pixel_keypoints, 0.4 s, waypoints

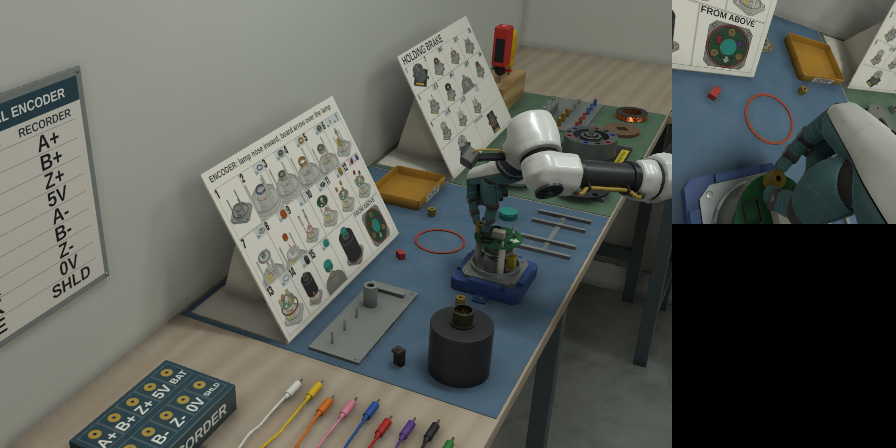R 256 -4 1493, 0 89 46, -36 -43 83, 6, tips 15 32 125, 15 62 125, 6 45 63, -10 43 56, -22 41 51. Base. Camera 797, 0 -89 -46

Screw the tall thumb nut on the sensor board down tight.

R649398500652495503635489497t500497500i500502500m500499501r500500501l500500500 B500500500
